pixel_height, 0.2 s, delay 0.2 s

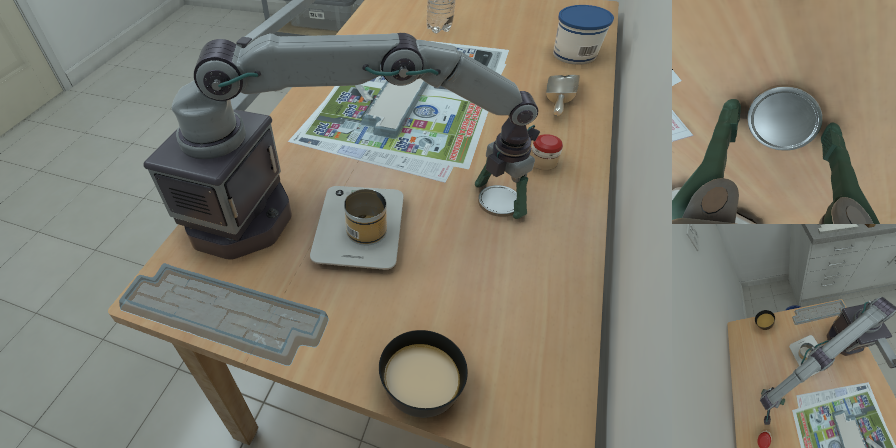R 292 733 745, 0 100 0, 50 0 -86, 100. Camera 750, -6 73 68, 100 8 0

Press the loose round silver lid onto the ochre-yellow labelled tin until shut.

R499197012500500500500
